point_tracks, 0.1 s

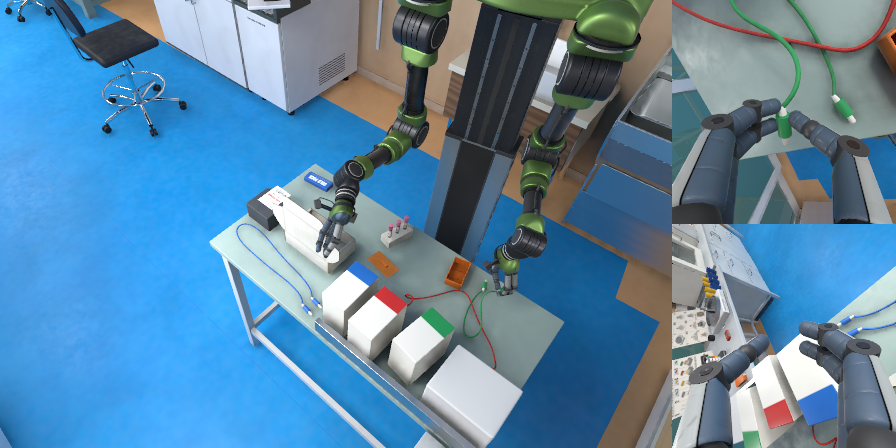R -31 75 1308, -40 92 6, -26 -17 95, 30, tips 0 -24 145, 12 24 147, -12 23 147. L 525 208 1467, 1 86 51, -28 -49 83, 7, tips 0 13 143, 12 -11 145, -12 -12 146. Base. Camera 2206, 0 -64 -77
0: (340.8, 210.6, 1.301)
1: (326.2, 251.3, 1.284)
2: (322.0, 247.3, 1.332)
3: (0.000, -0.024, 0.145)
4: (0.012, 0.024, 0.147)
5: (-0.012, 0.023, 0.147)
10: (506.1, 257.3, 1.405)
11: (496.9, 285.6, 1.478)
12: (501.9, 290.7, 1.456)
13: (0.000, 0.013, 0.143)
14: (0.012, -0.011, 0.145)
15: (-0.012, -0.012, 0.146)
base: (0.000, 0.000, 0.000)

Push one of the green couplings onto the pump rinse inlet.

0: (340.8, 210.7, 1.301)
1: (326.2, 251.4, 1.284)
2: (322.0, 247.4, 1.332)
4: (0.012, 0.024, 0.146)
10: (505.7, 257.6, 1.405)
11: (497.9, 288.9, 1.465)
12: (500.6, 292.4, 1.447)
13: (0.000, -0.010, 0.131)
14: (0.012, 0.006, 0.137)
15: (-0.012, 0.007, 0.137)
